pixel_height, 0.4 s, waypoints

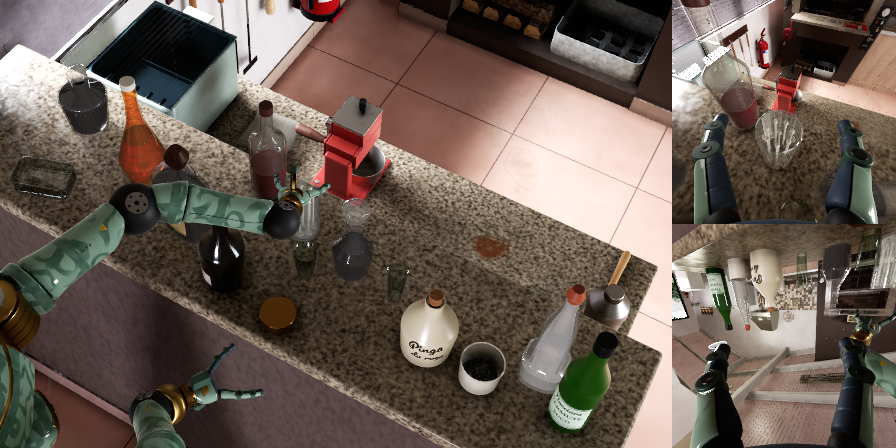R -108 1465 735, 84 13 52, -52 0 85, 83, tips 0 -50 96, 0 49 97. L -19 1434 1116, 19 46 87, 98 0 -21, 83, tips 0 50 96, 0 -49 97. Camera 1630, 3 81 58, 100 -3 0

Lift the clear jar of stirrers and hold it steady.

R245369157505496492500 L303178190508492499500
